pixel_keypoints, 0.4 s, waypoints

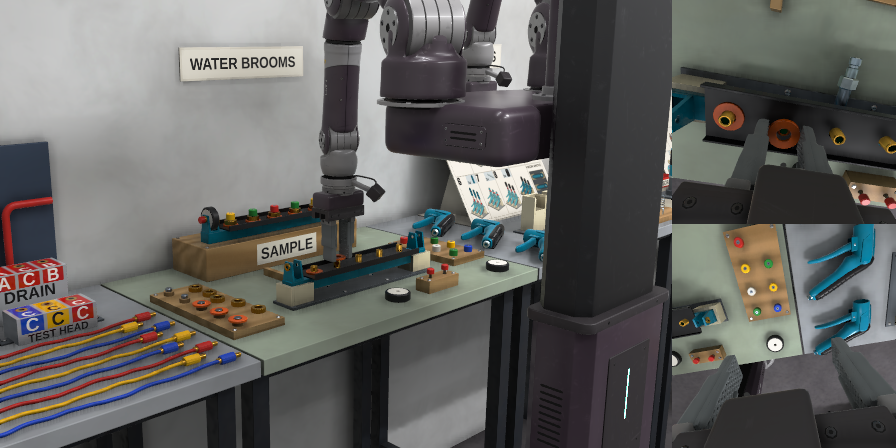R 308 -195 1818, 0 97 23, 73 -15 67, 94. L 3 56 1592, -1 97 23, 73 -15 66, 32. Base. Camera 1298, 0 -97 -23

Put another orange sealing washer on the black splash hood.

R638288500620372500651366500 L501460502508546499493552504 B500500500
